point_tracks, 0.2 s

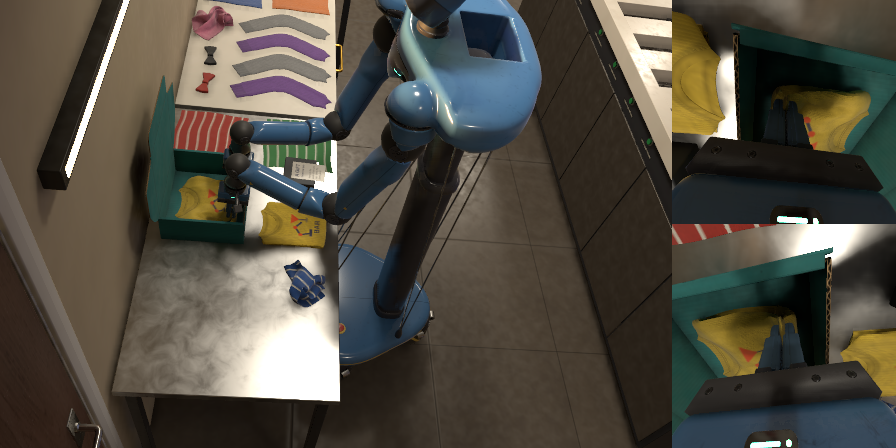R -336 -148 2082, -21 60 78, 98 12 17, 7. L -337 -37 1996, -21 60 77, -98 -12 -18, 7. Base. Camera 1653, 13 -60 -79
0: (238.0, 154.5, 1.989)
1: (230.8, 178.3, 2.079)
2: (238.8, 179.3, 2.084)
10: (233.6, 187.6, 1.903)
11: (226.2, 211.1, 1.994)
12: (234.5, 212.1, 1.998)
base: (0.000, 0.000, 0.000)

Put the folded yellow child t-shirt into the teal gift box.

0: (238.1, 156.4, 1.996)
1: (232.0, 180.2, 2.088)
2: (239.2, 181.1, 2.091)
10: (233.8, 189.8, 1.911)
11: (227.4, 213.1, 2.003)
12: (234.9, 214.0, 2.006)
